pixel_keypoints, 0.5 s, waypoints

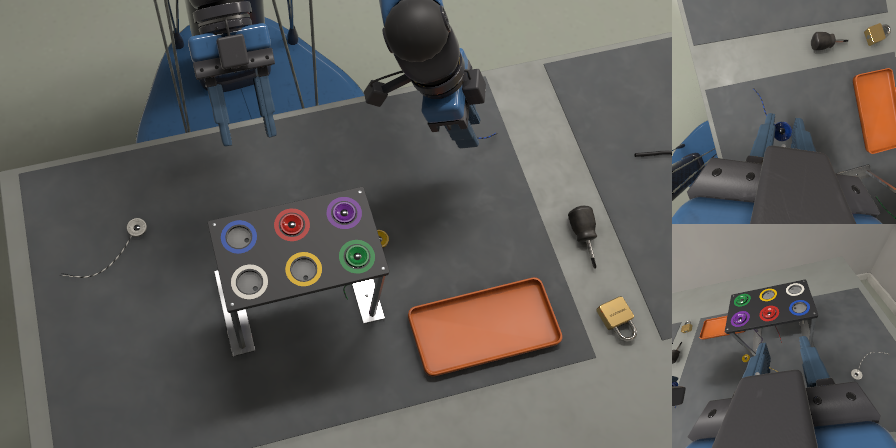R -108 -114 1029, 19 96 18, -97 22 -13, 44. L 183 -132 1162, 40 43 81, -13 90 -41, 27. Camera 1128, 3 -40 -91

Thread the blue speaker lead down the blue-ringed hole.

R380224490437358492370383489 L596189403620303408627285398
